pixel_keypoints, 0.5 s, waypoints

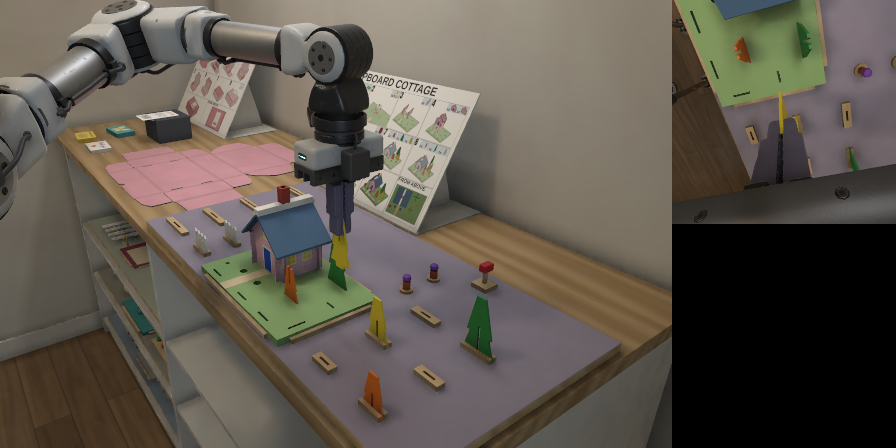R 6 0 748, 1 91 41, 82 -25 52, 2. Base. Camera 481, -1 -91 -42

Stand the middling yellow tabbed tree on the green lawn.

R492439562489558560498553556 B500500500
